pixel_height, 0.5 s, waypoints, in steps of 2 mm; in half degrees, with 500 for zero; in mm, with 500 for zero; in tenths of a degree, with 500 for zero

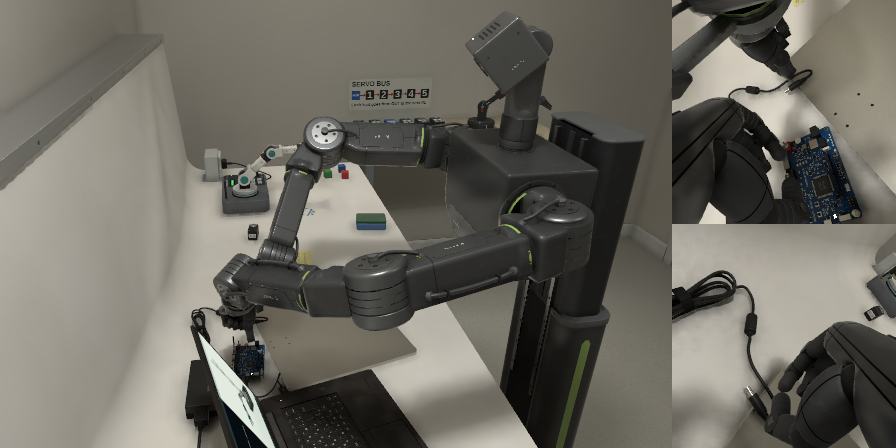R -183 723 1033, 0 100 -1, -54 1 84, 0, tips 14 32 90, 15 47 92, 6 37 62, -8 34 56, -17 33 50. L -174 693 892, 10 99 -11, 36 -13 -92, 9, tips 15 -24 90, 15 -55 91, 6 -37 62, -9 -34 55, -18 -33 50. Base. Camera 1525, 0 44 90, 100 -1 0

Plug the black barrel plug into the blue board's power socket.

R255313392500543500500t500500500i500500500m500500500r500500500l500500500 L247336416500500500499t500501500i500500500m500500500r500500500l500500500 B500500500
